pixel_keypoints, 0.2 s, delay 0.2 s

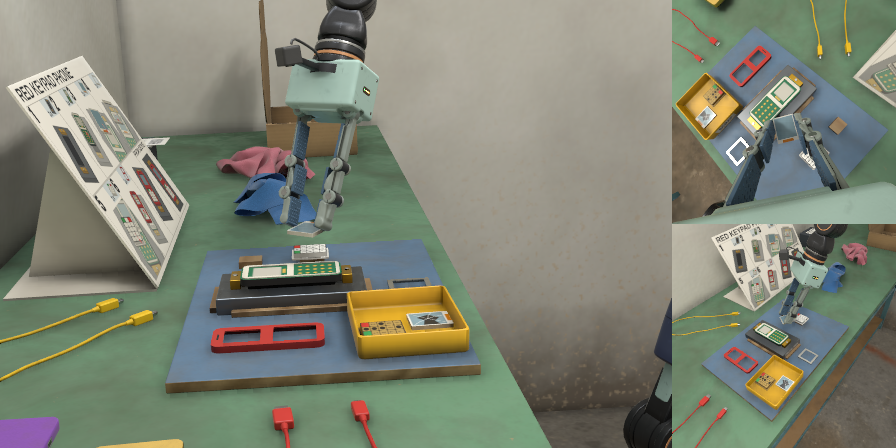R -33 -17 1083, -19 97 -14, -87 -10 49, 35. Camera 375, -4 -96 -27

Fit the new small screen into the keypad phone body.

R490341474472487480447478486
